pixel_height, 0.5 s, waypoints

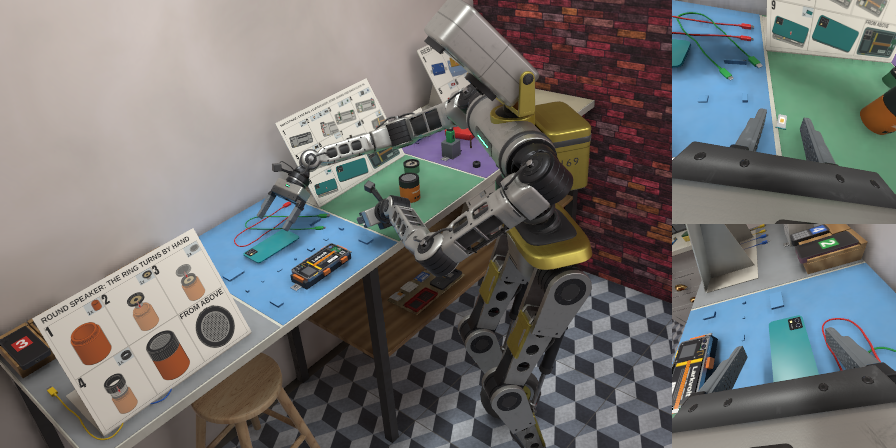R -324 1039 1711, -59 58 -57, -69 1 72, 110. L -47 1082 1739, -40 55 74, 88 0 48, 48. Base. Camera 1125, -7 53 84, 99 13 0

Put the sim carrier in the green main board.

R273219086 L367221022500502500478 B500500500
